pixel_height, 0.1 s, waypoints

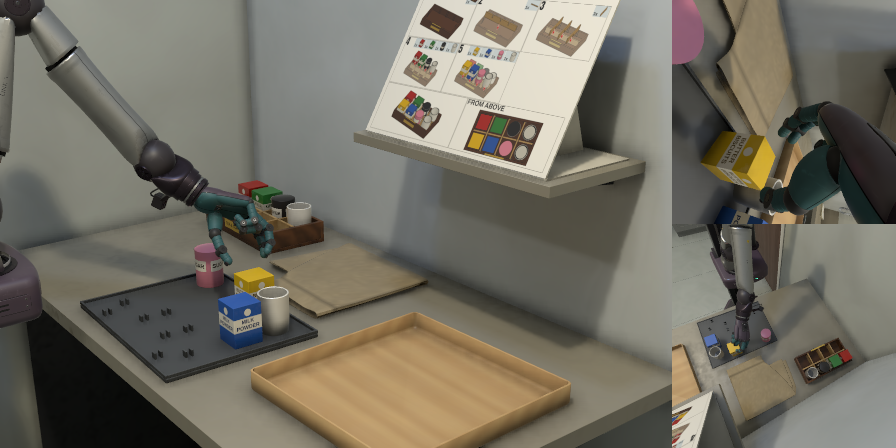R -175 601 1644, 36 77 -53, 82 1 57, 63, tips 15 8 124, 24 85 125, 6 85 125, -10 41 66, -21 39 60. Base. Camera 717, -1 32 95, 100 2 0

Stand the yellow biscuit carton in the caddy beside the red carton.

R251272084501500500499t500500500i500500500m500500500r500500500l500501499 B500499500
